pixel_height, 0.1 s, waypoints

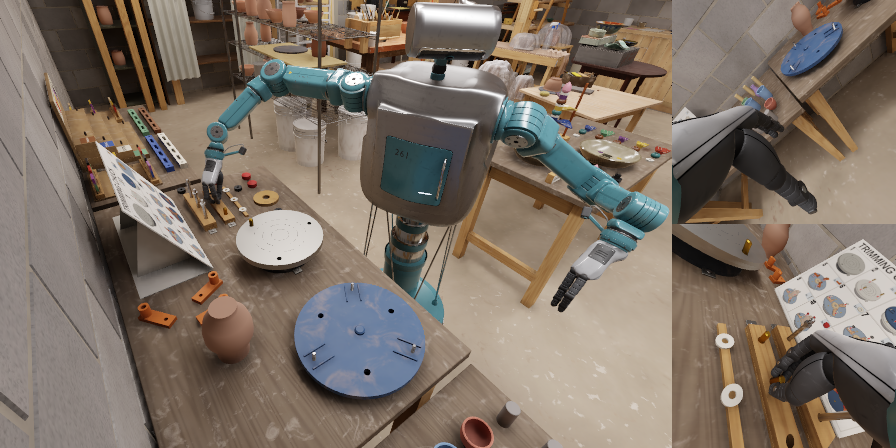R -395 669 995, 0 100 0, -23 0 -97, 9, tips 15 33 124, 24 55 126, 7 58 125. L 566 592 532, 0 100 0, 79 0 62, 96, tips 15 12 123, 21 -106 124, 4 -106 125. Base. Camera 706, 2 61 79, 100 -3 0

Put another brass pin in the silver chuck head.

R216198037501500500491t500504500i499496499m500495500 L568291114500499500500 B500500500
